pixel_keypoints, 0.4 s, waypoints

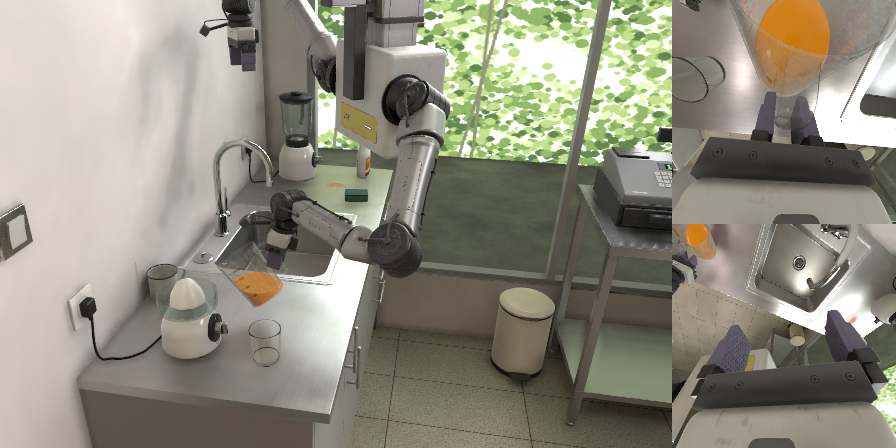R -269 -463 1659, -1 90 43, -45 -39 80, 94. L -161 99 1529, -25 86 45, 20 -41 89, 22. Base. Camera 1849, 1 -90 -43

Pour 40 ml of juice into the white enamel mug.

R404195500413265500400255500 L479509468469565462468571473 B500500500
